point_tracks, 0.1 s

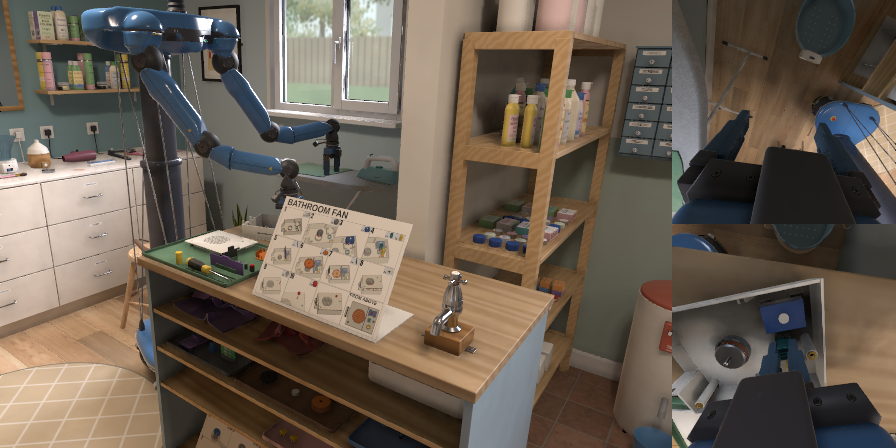R -177 12 1952, -1 95 30, 95 11 -31, 15. L -21 -265 2562, -2 95 30, -47 26 -84, 94. Base. Camera 639, 2 -95 -30
0: (288.4, 195.6, 1.916)
1: (284.7, 225.5, 1.957)
2: (293.0, 226.5, 1.946)
10: (331.2, 146.5, 2.526)
11: (325.2, 172.3, 2.514)
12: (336.1, 168.4, 2.610)
base: (0.000, 0.000, 0.000)

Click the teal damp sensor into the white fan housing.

0: (288.5, 195.7, 1.915)
1: (282.9, 225.4, 1.959)
2: (294.9, 226.8, 1.944)
10: (331.1, 146.5, 2.526)
11: (325.2, 172.3, 2.514)
12: (336.0, 168.5, 2.610)
